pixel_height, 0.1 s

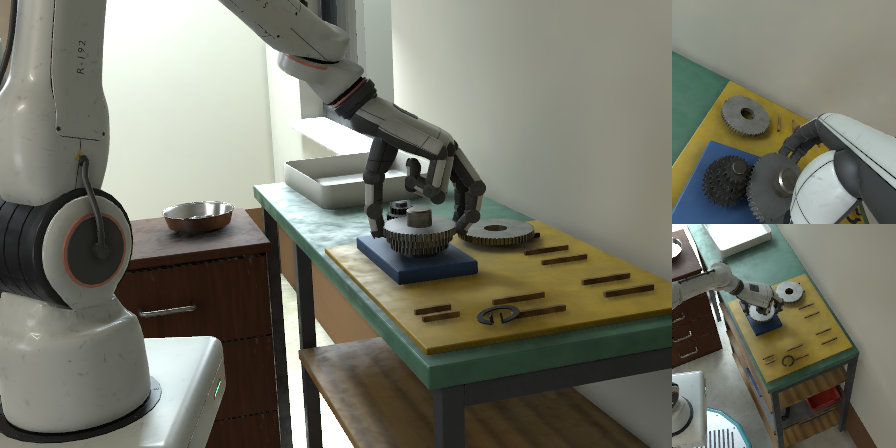R 105 324 1205, 2 100 0, 100 -2 -2, 97, tips 21 6 177, 34 124 178, 9 125 178, -15 61 80, -31 59 73. Camera 399, -1 26 97, 100 5 0

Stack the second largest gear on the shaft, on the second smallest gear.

R419221075500500500485t501516500i499492500m500491499r500501500l501500500
